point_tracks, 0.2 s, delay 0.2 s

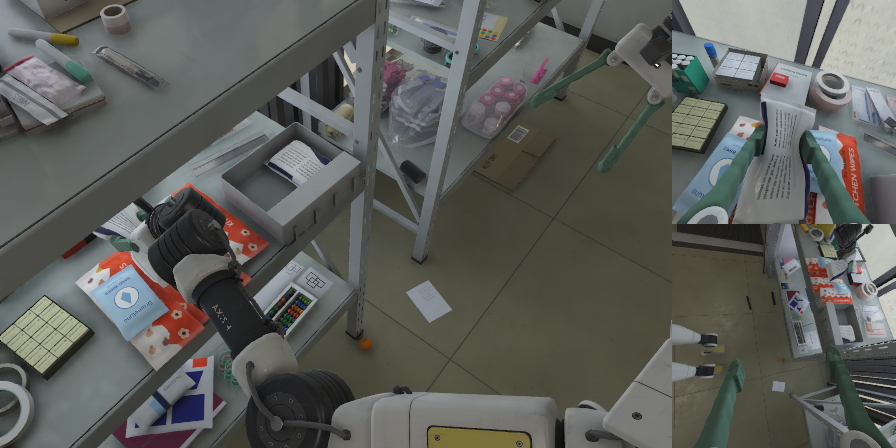R 355 -139 825, -54 60 59, -70 -71 8, 124. L -374 13 1012, -64 8 76, 53 -68 51, 52. Camera 940, 0 -60 -80
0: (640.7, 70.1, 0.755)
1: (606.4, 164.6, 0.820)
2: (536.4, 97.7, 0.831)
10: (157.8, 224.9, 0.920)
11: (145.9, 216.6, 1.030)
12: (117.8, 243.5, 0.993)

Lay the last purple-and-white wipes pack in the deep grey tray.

0: (641.2, 70.2, 0.754)
1: (606.9, 164.7, 0.819)
2: (536.8, 97.8, 0.831)
10: (174.5, 213.9, 0.920)
11: (163.4, 203.1, 1.031)
12: (135.8, 227.9, 0.999)
